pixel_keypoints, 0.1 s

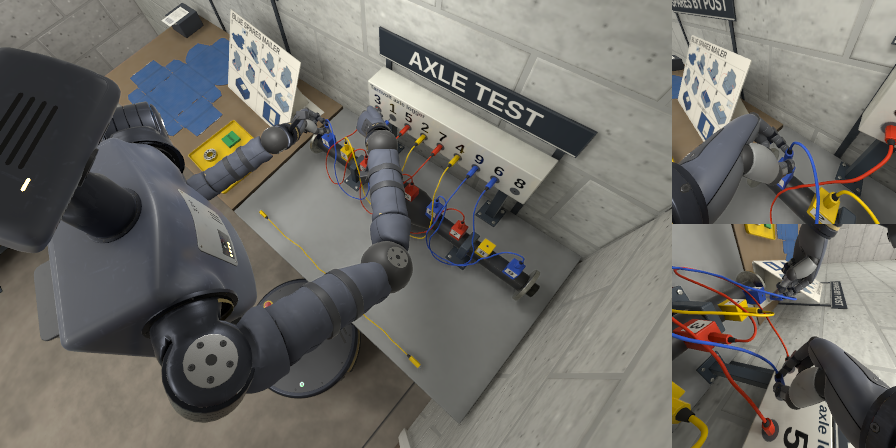R 132 -282 987, 56 -28 77, -76 -55 35, 3, tips 15 35 124, 16 59 125, 7 45 62, -10 43 56, -22 42 51. L -34 -308 1083, 75 10 66, 20 91 -37, 3, tips 14 -34 124, 16 -59 125, 7 -45 62, -10 -43 56, -22 -42 51. Base. Camera 1027, -14 -40 -91

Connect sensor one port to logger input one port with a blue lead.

R524354496547354501543351498t501507498i501493498m500500501r500500500l500500500 L457337504488358505488353502t502491497i501508497m500500501r500500500l500500500 B500500500
